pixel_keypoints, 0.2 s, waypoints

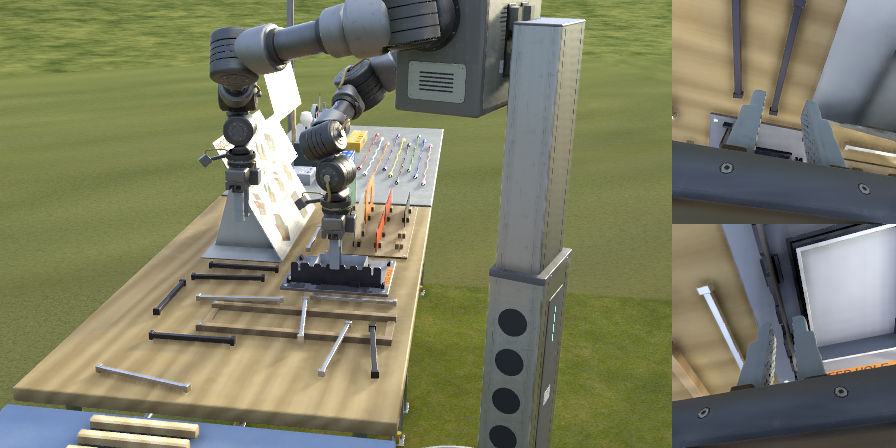R -1 87 1856, 0 95 31, 16 -30 94, 18. L -225 -24 1937, -1 95 31, 15 -30 94, 34. Base. Camera 708, 1 -95 -31

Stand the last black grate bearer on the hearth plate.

R504457505501536505504529505 L405412500409479500403490500
